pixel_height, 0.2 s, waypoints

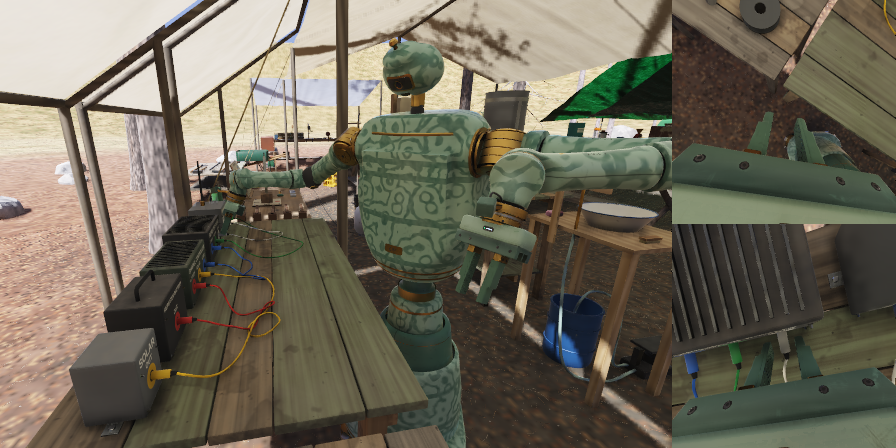R -433 384 1217, -38 92 -9, -17 2 99, 31. L 230 271 505, -34 92 -21, -52 0 85, 31. Base. Camera 447, 0 29 96, 100 1 0

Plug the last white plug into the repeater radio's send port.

R241211131501501501521 L472290177 B500500500
